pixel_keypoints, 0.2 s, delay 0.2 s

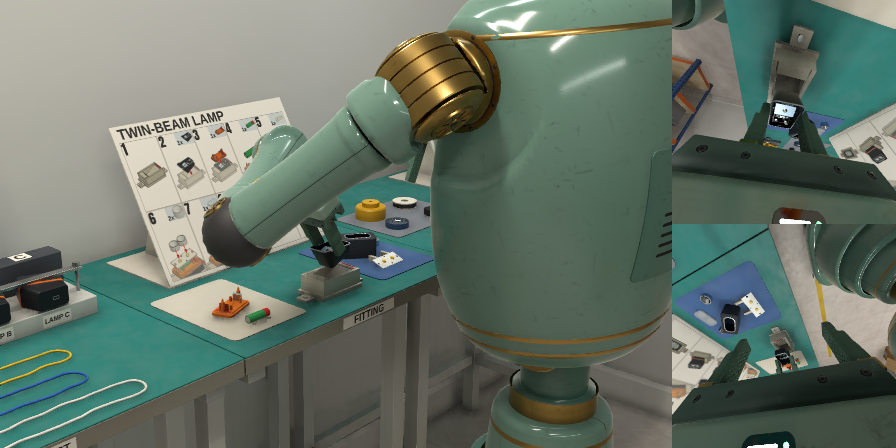R 172 -75 1662, -29 95 8, 61 25 -75, 100. L -14 35 1594, 35 70 62, -74 -20 64, 37. Base. Camera 605, 0 -95 -31

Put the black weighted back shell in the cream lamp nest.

R615340500 L465475504481543502501554505 B500500500
